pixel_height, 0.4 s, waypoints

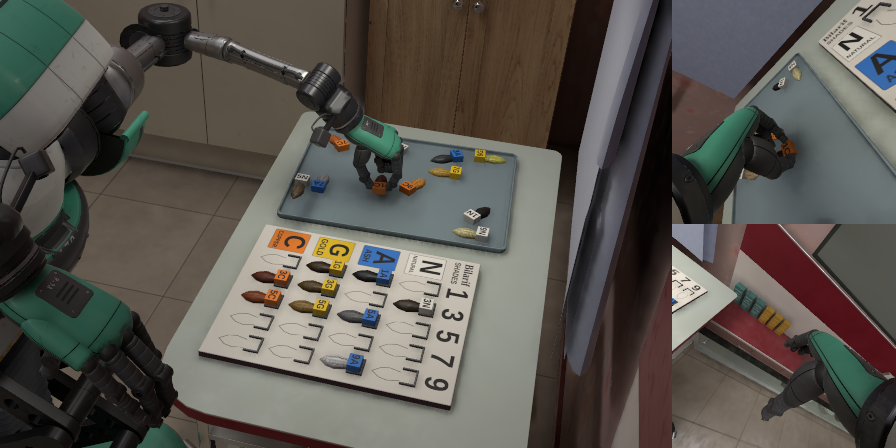R -196 622 549, 0 100 0, 97 0 -26, 96, tips 15 -12 123, 21 106 124, 4 106 125, -13 107 122, -28 104 102. L 101 920 1288, 6 99 12, -99 4 16, 9, tips 15 -30 124, 15 -63 125, 6 -44 71, -10 -40 63, -21 -40 57. Base. Camera 950, 1 62 79, 100 -2 0

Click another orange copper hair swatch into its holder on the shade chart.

R106381329 L367179062501473503491t502479492i504521492m500500496r500500496l500500497 B500500500
